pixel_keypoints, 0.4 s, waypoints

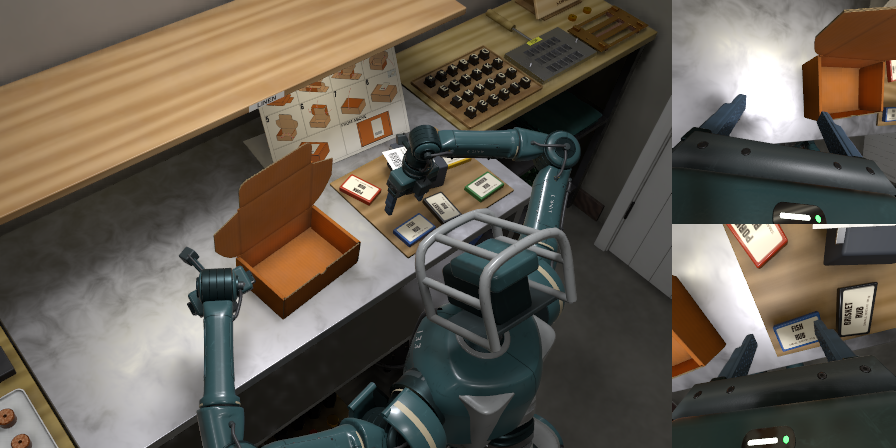R 162 -52 1756, -14 59 80, 82 -38 42, 80. L -222 141 1459, -10 16 98, 86 -48 17, 100. Base. Camera 1377, 7 -65 -75

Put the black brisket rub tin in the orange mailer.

R617404538591467534624446531 L382600498413583498359628499 B500500500
